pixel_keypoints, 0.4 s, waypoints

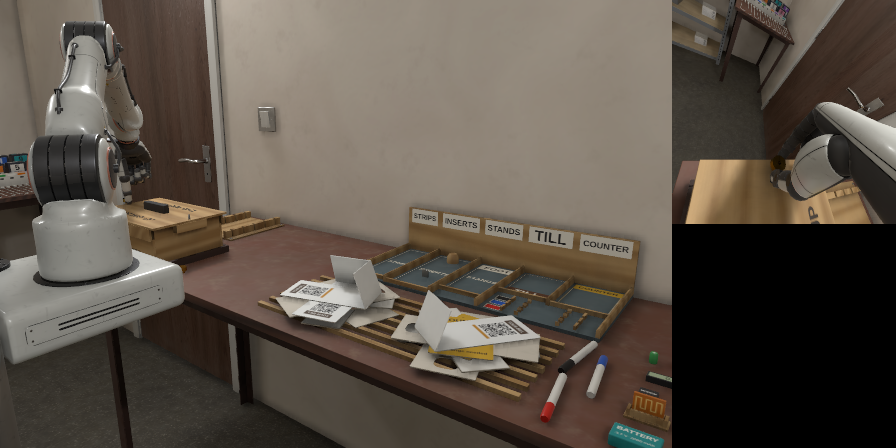R -665 -88 1666, 1 97 26, -33 -24 91, 9, tips 21 46 177, 22 89 179, 9 64 98, -14 59 87, -31 58 79. Base. Camera 470, -2 -97 -25

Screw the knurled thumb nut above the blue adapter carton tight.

R289402500293460497293457502t491497500i509502500m500500499r500500499l501500500 B500500500
